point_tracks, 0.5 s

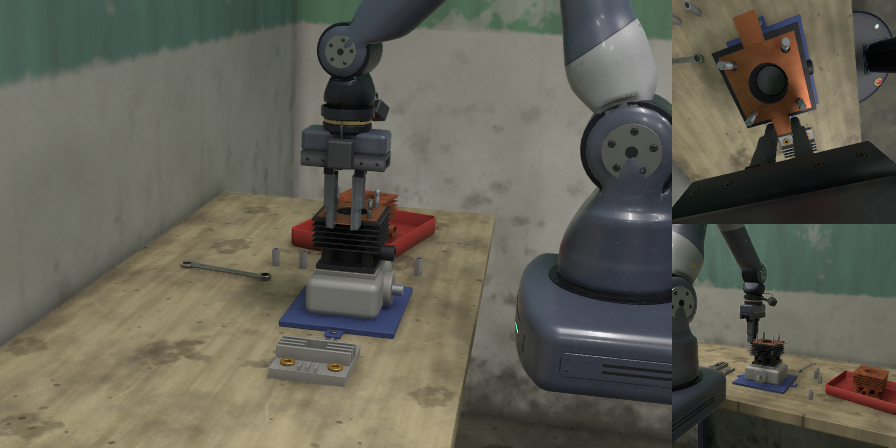R 10 -7 1214, -4 96 27, 97 9 -20, 22. Base. Camera 1238, 3 -96 -27
0: (346.0, 129.1, 1.181)
1: (327.3, 216.6, 1.218)
2: (357.9, 219.5, 1.209)
base: (0.000, 0.000, 0.000)

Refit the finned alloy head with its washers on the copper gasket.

0: (346.1, 127.0, 1.180)
1: (322.4, 214.1, 1.219)
2: (363.0, 217.9, 1.207)
